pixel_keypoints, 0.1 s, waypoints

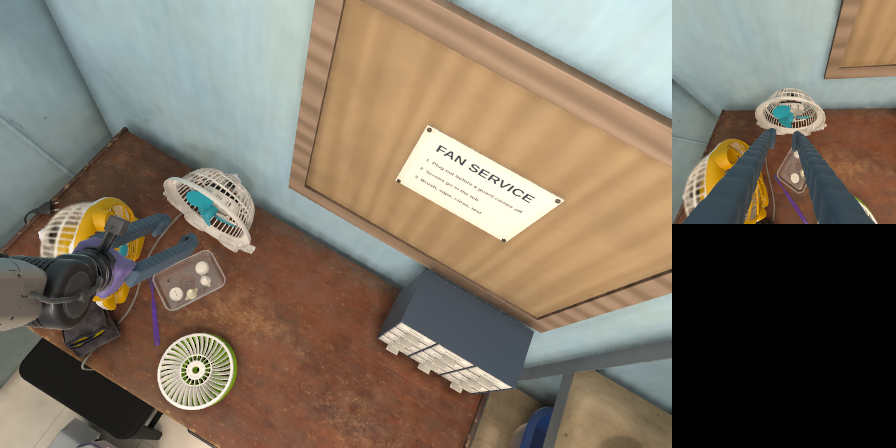R -347 23 942, 2 -14 99, 80 60 7, 42. Camera 1886, 16 -40 -90

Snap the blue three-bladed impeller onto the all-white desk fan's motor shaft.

R313529498325501498349527499
